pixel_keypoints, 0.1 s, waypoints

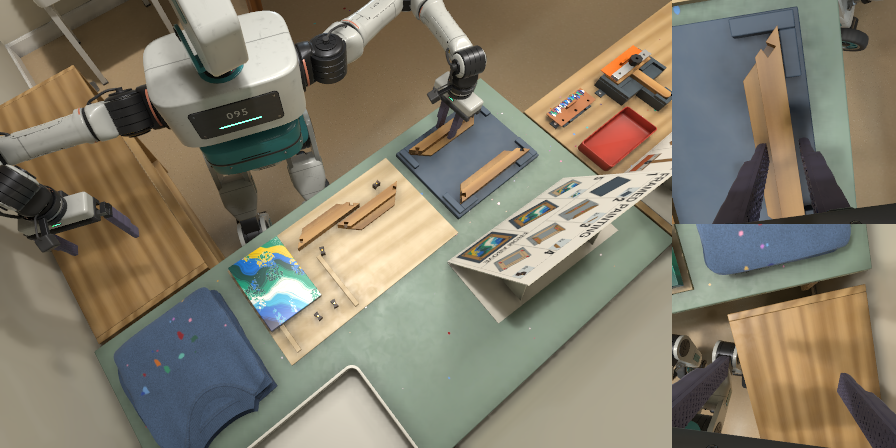R -523 36 900, 5 37 93, -96 29 -6, 128. L 319 -275 1158, 5 37 93, -61 -72 33, 36. Base. Camera 1027, -5 -37 -93

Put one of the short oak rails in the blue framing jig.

R233492500 L619313491603345492616364492 B500500500
